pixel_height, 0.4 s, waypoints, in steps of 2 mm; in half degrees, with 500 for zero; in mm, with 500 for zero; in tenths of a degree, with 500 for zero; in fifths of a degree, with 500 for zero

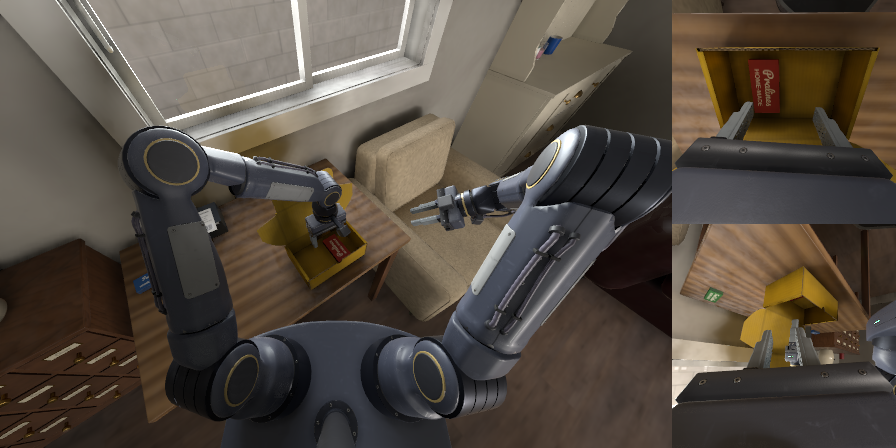R 237 532 405, -77 61 17, -8 16 -98, 30. L -29 619 387, 0 100 0, -86 0 -50, 80. Base. Head 0 54. Camera 1505, 0 81 58, 100 0 0

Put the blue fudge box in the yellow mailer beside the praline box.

R414216486500500500500 L281263447500549501500 B500500500
